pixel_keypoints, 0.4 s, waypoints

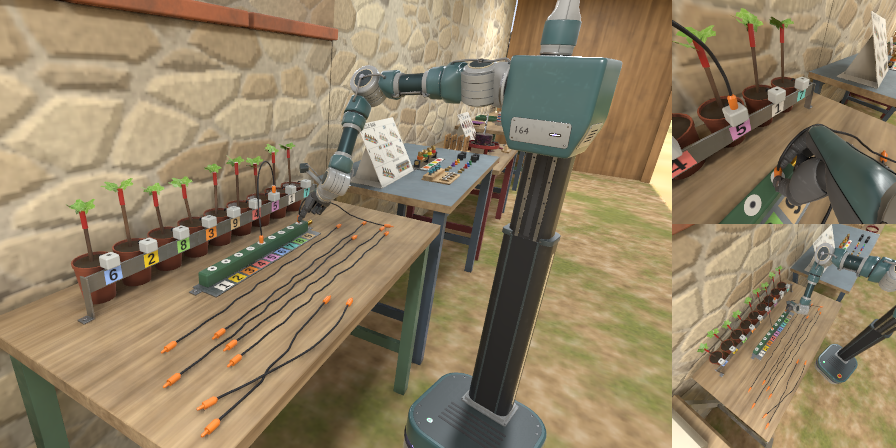R -118 -27 1377, -58 75 34, 7 -36 93, 2, tips 14 34 124, 16 60 125, 6 43 70, -10 40 61, -22 40 56. Base. Camera 558, 6 -93 -37

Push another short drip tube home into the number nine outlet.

R470431494463483494464478501t502495500i499507500m500501505r500500504l500500502
